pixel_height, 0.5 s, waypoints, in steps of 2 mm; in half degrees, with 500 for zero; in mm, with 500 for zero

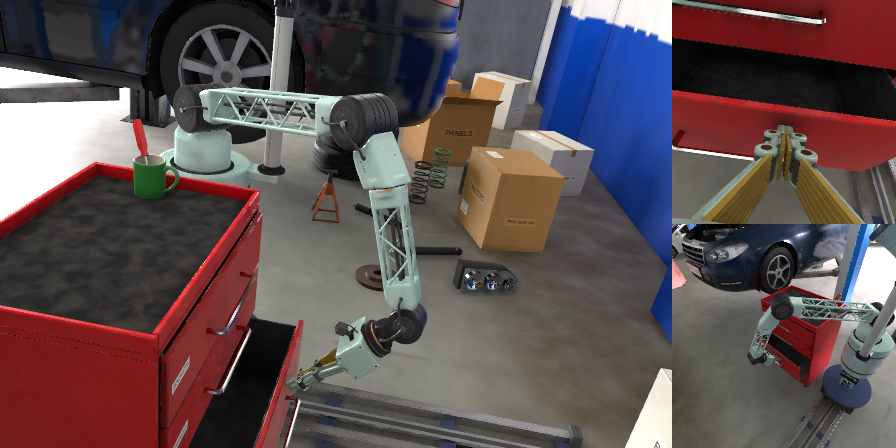R 29 1004 1187, -70 71 9, 13 1 99, 0. Camera 1189, 5 42 91, 99 -13 0

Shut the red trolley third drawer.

R257374093501501501500
